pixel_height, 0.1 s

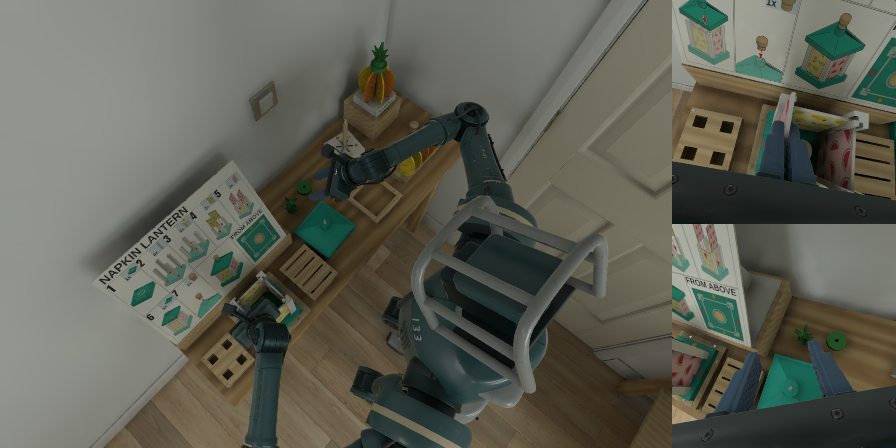R -47 992 526, -66 74 12, 18 0 98, 50. L -225 1060 207, -46 79 41, 66 0 75, 3. Base. Camera 1247, 0 92 39, 100 -1 0

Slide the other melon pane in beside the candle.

R315186256 L246314150500500500497 B500500500
